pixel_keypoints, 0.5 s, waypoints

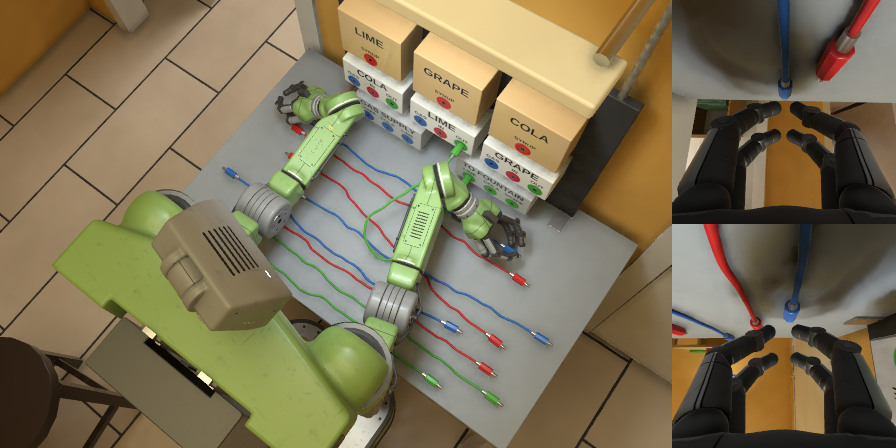R 408 56 1574, 73 59 34, 53 -80 26, 17, tips 19 -16 146, 18 16 146, -18 15 145, -18 -15 145. L -124 -320 1768, -58 -23 78, -61 75 -23, 8, tips 18 14 145, 18 -11 144, -18 -11 144, -18 11 144. Base. Camera 1571, -9 -36 -93

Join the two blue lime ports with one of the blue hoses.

R638492519668548515676526516t500497501i500503501m500503501r500497501 L480333516448332513458316514t500505502i500491502m500491502r500509502 B500500500
